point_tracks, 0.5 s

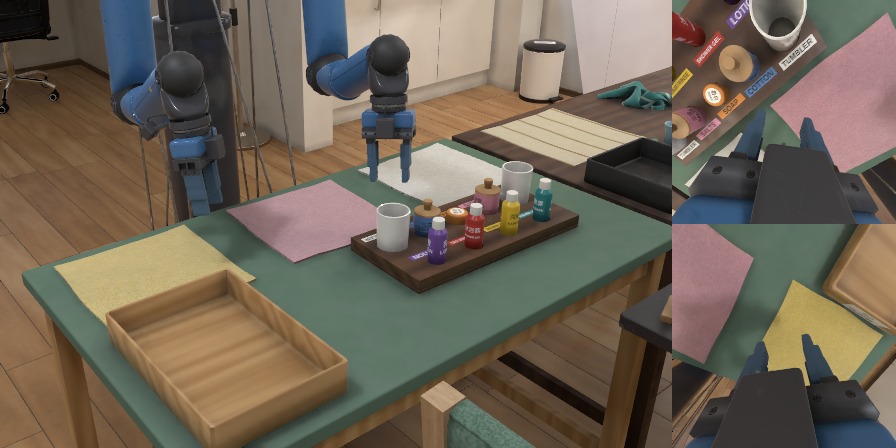R -223 -38 1340, 14 93 34, -22 37 -90, 50. L 102 -94 1474, 3 95 30, -97 -4 25, 50. Base. Camera 1458, -1 -89 -46
0: (192.0, 134.4, 1.299)
1: (213.7, 194.6, 1.371)
2: (198.8, 208.4, 1.308)
10: (387.9, 110.8, 1.439)
11: (370.5, 173.1, 1.483)
12: (406.9, 174.2, 1.465)
base: (0.000, 0.000, 0.000)

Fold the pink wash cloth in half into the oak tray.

0: (220.1, 139.2, 1.342)
1: (231.1, 195.7, 1.422)
2: (231.1, 210.1, 1.359)
10: (375.4, 116.2, 1.468)
11: (358.8, 173.5, 1.530)
12: (390.3, 179.4, 1.495)
